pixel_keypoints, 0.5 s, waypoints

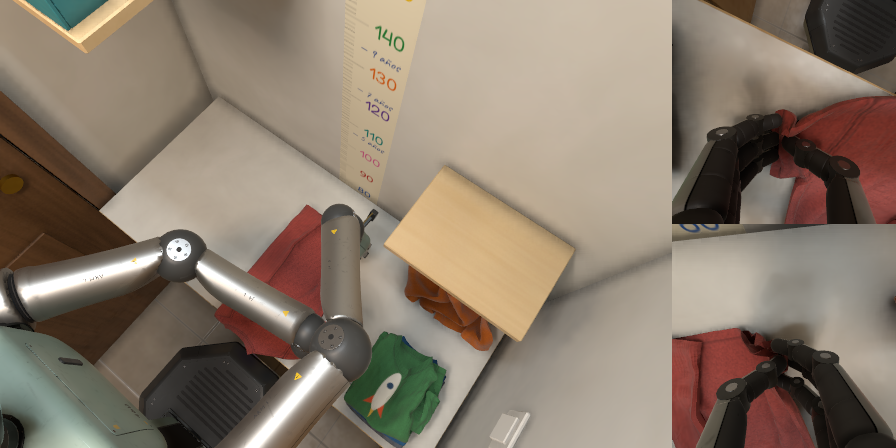R 48 65 1178, 10 23 97, 78 58 -22, 0, tips 0 -6 144, 23 -5 144, 0 11 148, -23 -5 144. L -43 321 1117, 6 33 94, -95 -29 16, 1, tips 0 7 139, 23 -11 144, 0 -12 144, -23 -12 144. Base. Camera 1176, 1 -35 -94

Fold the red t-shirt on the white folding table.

R514521500513530501520538499t500512494i500499500m500488495r500499500 L477677501479680501483682502t500493499i500506500m500507499r500506500
